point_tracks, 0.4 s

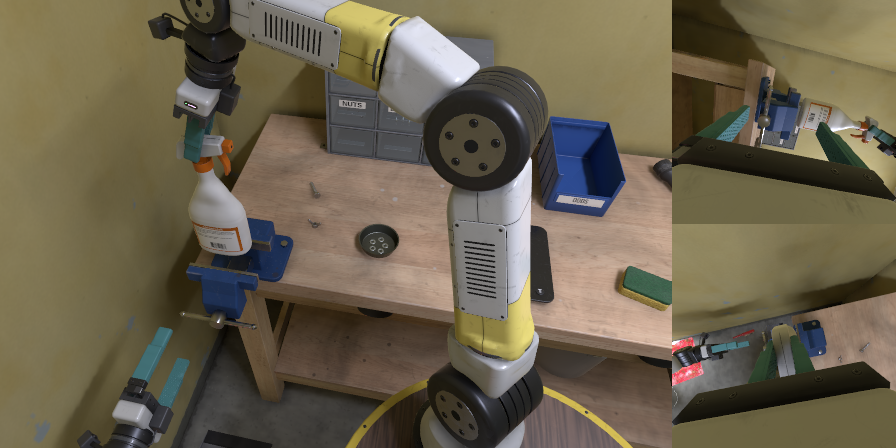R -224 -125 761, -33 57 75, 20 -73 65, 24. L -299 233 867, 21 -74 65, -1 -66 -75, 110. Camera 881, -1 -67 -74
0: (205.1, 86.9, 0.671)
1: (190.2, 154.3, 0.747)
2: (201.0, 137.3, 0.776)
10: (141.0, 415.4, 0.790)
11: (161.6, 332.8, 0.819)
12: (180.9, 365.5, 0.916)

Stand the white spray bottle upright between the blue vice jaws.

0: (204.7, 89.4, 0.673)
1: (193.1, 151.9, 0.756)
2: (198.2, 143.9, 0.770)
10: (142.8, 412.7, 0.795)
11: (163.2, 330.7, 0.824)
12: (182.1, 363.7, 0.921)
